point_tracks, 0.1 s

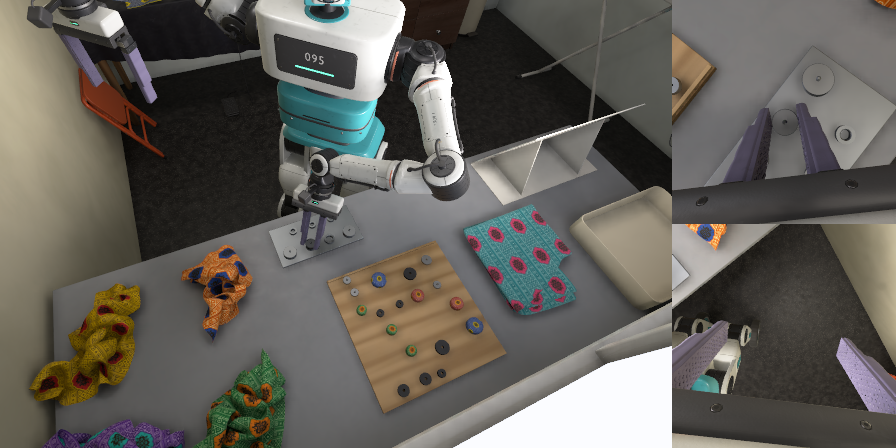R -466 -299 779, -5 52 85, -94 -31 14, 128. L -74 53 1036, -18 80 58, -93 -33 15, 30. Base. Camera 954, 5 -52 -85
0: (92.1, 32.4, 0.677)
1: (151.0, 94.9, 0.769)
2: (92.8, 77.5, 0.790)
10: (315.6, 207.1, 0.967)
11: (301.5, 238.3, 1.039)
12: (317.3, 244.0, 1.032)
base: (0.000, 0.000, 0.000)

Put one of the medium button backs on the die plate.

10: (315.7, 208.5, 0.973)
11: (302.6, 239.9, 1.045)
12: (316.2, 244.8, 1.038)
